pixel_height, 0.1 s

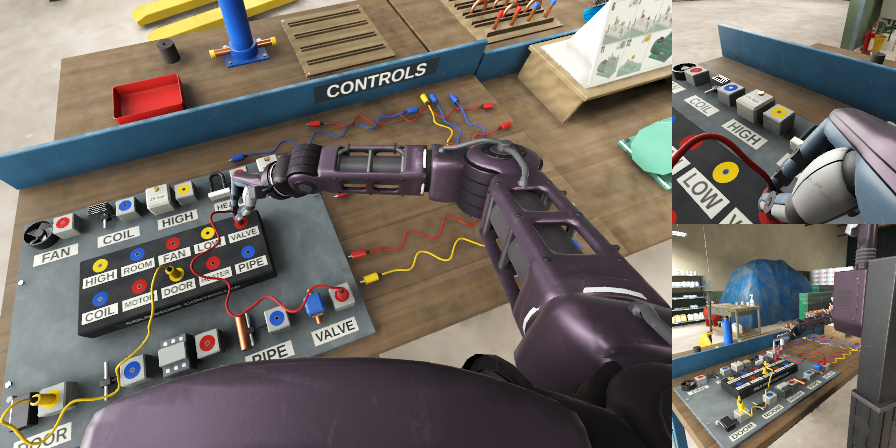R -194 512 299, -47 79 -39, -64 0 77, 0, tips 13 27 105, 14 42 105, 6 37 55, -8 35 49, -18 34 45. Base. Head 0 62. Camera 606, 0 88 47, 100 0 0

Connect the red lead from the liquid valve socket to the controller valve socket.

R236212085500500500500t501515496i502488495m500500498r500501498l500500499 B500500500 E501500
